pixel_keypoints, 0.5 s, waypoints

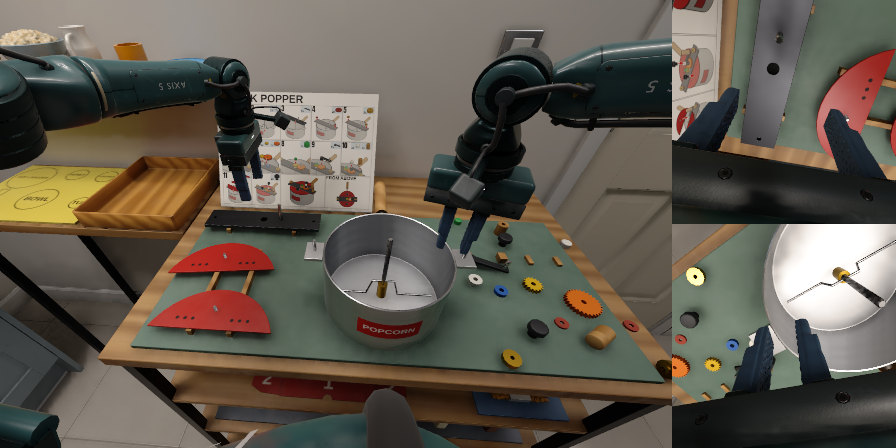R 172 25 406, 0 76 65, -93 -23 27, 22. L -184 -88 606, 1 76 65, -7 65 -76, 78. Base. Head 9 41. Camera 1312, 0 -76 -65

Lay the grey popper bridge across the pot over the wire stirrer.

R707421477683537481651526481 L411386574416477569429441561
